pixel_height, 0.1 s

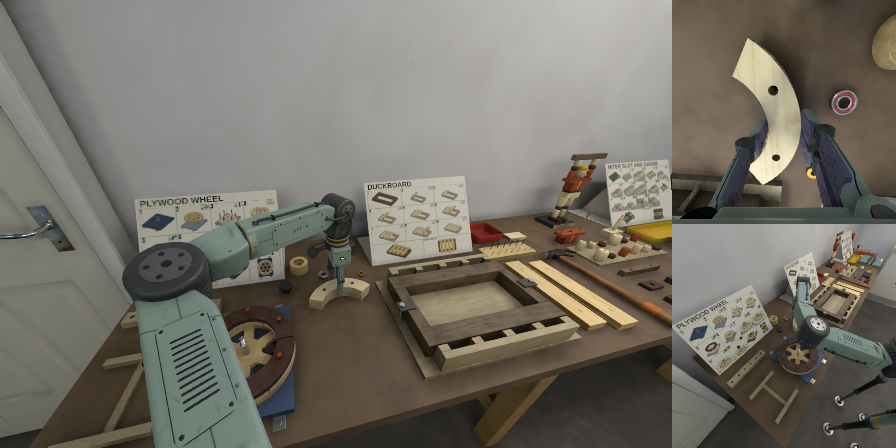R 5 491 512, 1 100 -1, -29 1 96, 40. Base. Camera 535, 0 49 87, 100 0 0

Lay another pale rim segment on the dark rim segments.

R336279052501503500490 B500500500
